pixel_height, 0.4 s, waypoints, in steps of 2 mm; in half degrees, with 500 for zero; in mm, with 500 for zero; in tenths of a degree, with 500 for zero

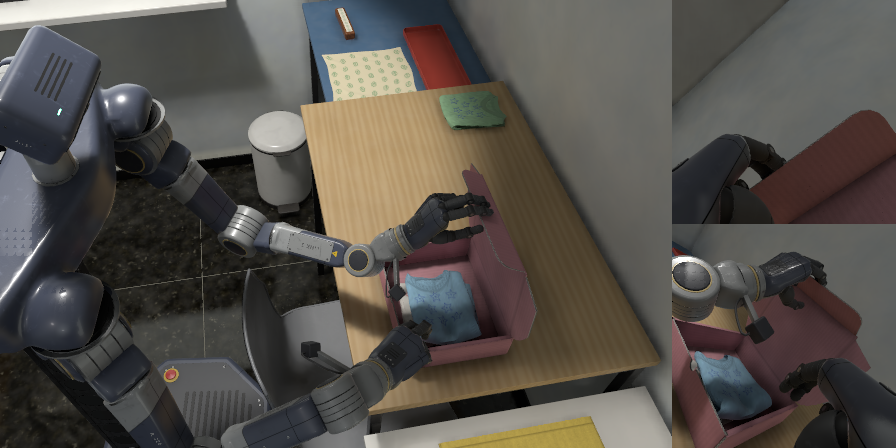R 110 967 486, 27 91 30, 62 -40 68, 82, tips 15 -2 124, 24 95 126, 6 95 126, -10 40 66, -21 39 60. L 258 850 700, 98 7 17, -7 100 -2, 42, tips 15 -19 124, 24 -75 125, 6 -76 126, -10 -40 66, -21 -39 59. Base. Camera 1996, -1 78 63, 100 1 0

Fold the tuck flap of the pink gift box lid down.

R404353514500500500499t501501501i500500500m500500500r500500500l500500500 L479221569501500500498t500502500i500504500m500498500r500500500l500500500 B500500500
